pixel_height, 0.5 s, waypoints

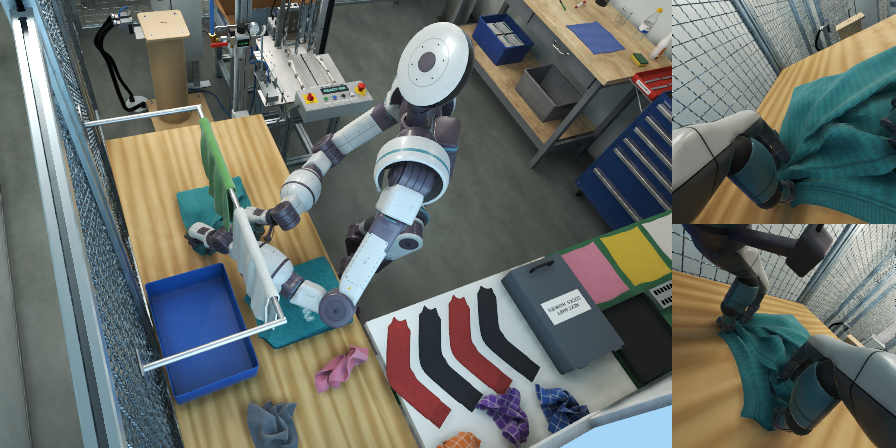R -32 1641 1015, -7 100 5, -84 -8 53, 46, tips 21 26 153, 30 93 155, 6 92 155. L -203 1645 931, -6 100 4, 85 7 -52, 28, tips 21 -30 153, 30 -80 155, 6 -78 154. Base. Camera 1669, 16 82 55, 98 -19 0

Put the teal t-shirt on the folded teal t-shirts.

R249230024499500498492t500507500i500498500m500500500 L201244019499500500472t500489500i500510499m500509500 B500499500
